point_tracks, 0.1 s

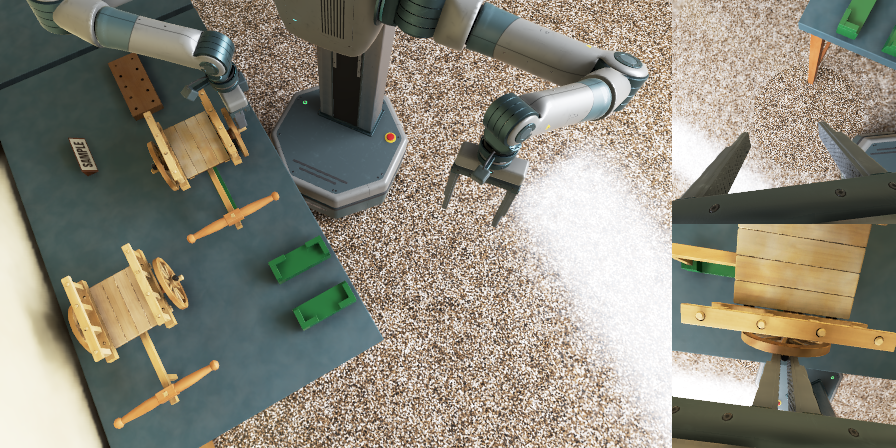R -251 -271 1163, 0 31 95, -48 -83 27, 11. L 296 -29 973, -1 58 82, -90 -36 24, 100. Base. Camera 1136, 0 -31 -95
0: (228.6, 92.3, 1.049)
1: (241.5, 123.9, 1.159)
2: (236.6, 114.9, 1.167)
10: (485.9, 172.9, 0.875)
11: (443.6, 200.3, 0.987)
12: (497.2, 219.4, 0.959)
base: (0.000, 0.000, 0.000)

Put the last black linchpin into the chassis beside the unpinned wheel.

0: (229.8, 95.0, 1.060)
1: (241.7, 124.5, 1.171)
2: (238.5, 118.6, 1.177)
10: (486.0, 173.0, 0.875)
11: (443.7, 200.3, 0.987)
12: (497.2, 219.4, 0.959)
